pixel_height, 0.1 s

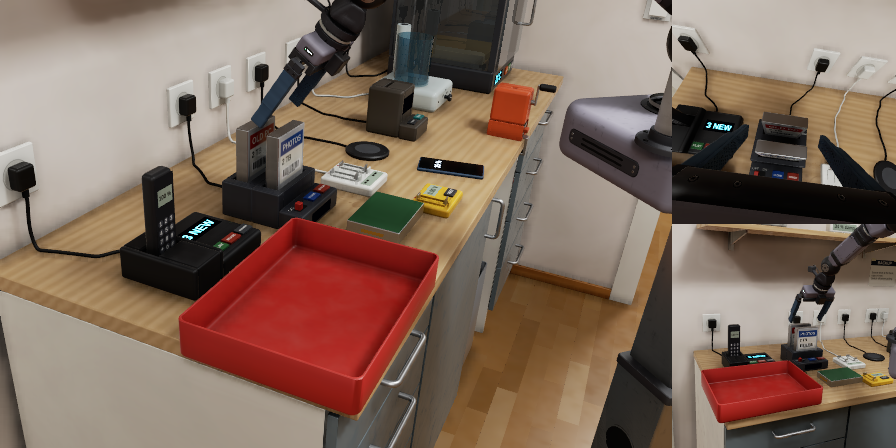R -77 386 1183, -51 83 23, 41 0 91, 128. Camera 589, 3 46 89, 100 -6 0

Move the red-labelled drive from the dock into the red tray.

R268123168500500500500
